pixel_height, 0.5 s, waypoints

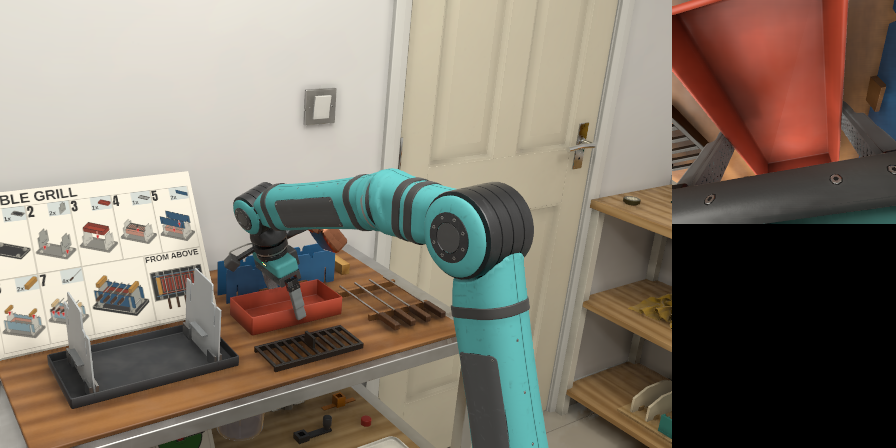R -64 702 1426, 25 96 16, -54 0 84, 102. Camera 742, 2 35 94, 100 -6 0

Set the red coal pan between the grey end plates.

R286281084500500500490
